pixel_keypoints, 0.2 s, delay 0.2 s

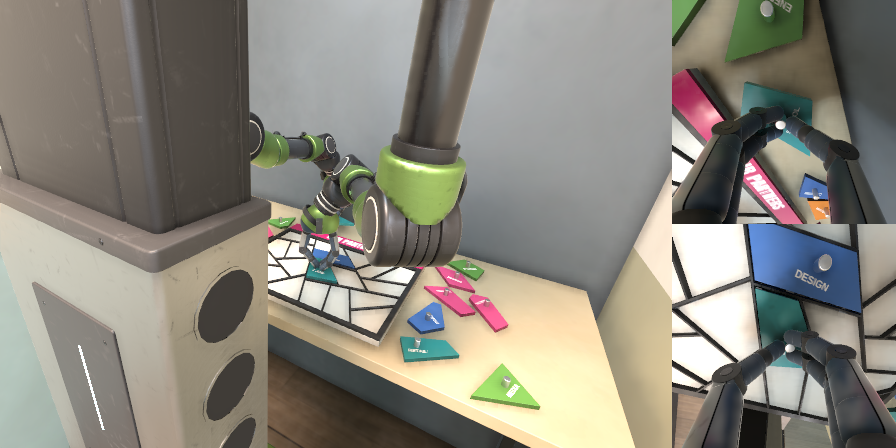R -42 96 824, -4 91 41, 100 4 1, 0, tips 0 -7 145, 12 9 147, -12 9 147. L -6 -32 1110, -8 91 40, 84 -15 52, 1, tips 0 10 145, 12 -9 147, -12 -8 147. Base. Camera 1267, 8 -91 -40

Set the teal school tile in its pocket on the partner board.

R482493503476559503487559503t500502499i500499499m500498500 L500432500499483498496485502t500498500i500503500m500501499 B500500500
